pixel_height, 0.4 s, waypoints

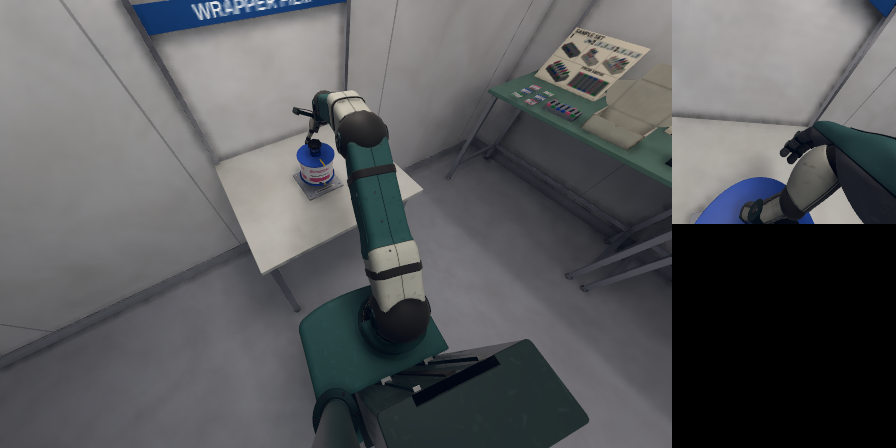R -96 574 827, -30 95 3, 13 1 99, 74, tips 29 -3 123, 21 86 125, 4 86 125. Base. Camera 782, 0 83 55, 100 0 0

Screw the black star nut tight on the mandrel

R320137208500486486502t477499499i500500500m500500500
